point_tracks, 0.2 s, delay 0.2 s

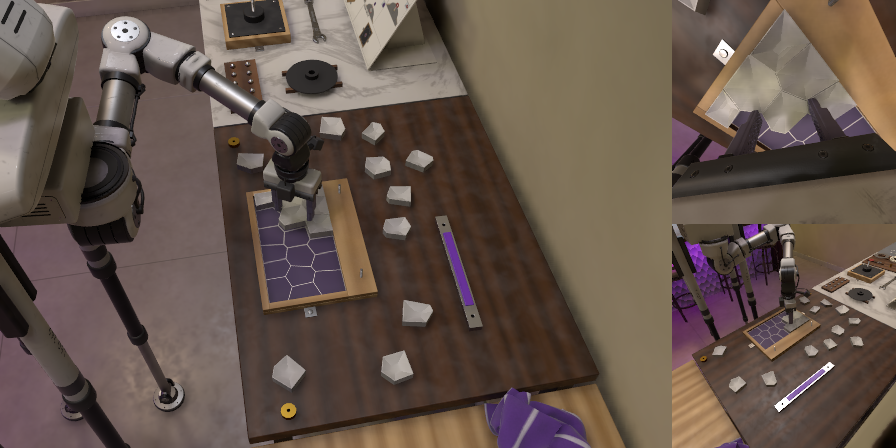R -89 -31 1443, -1 62 78, 93 28 -22, 64. Base. Camera 1154, 0 -62 -78
0: (291.0, 170.4, 1.349)
1: (275.7, 203.1, 1.452)
2: (311.6, 214.0, 1.433)
base: (0.000, 0.000, 0.000)

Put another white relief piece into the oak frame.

0: (290.8, 167.5, 1.341)
1: (273.9, 200.1, 1.445)
2: (312.9, 211.9, 1.425)
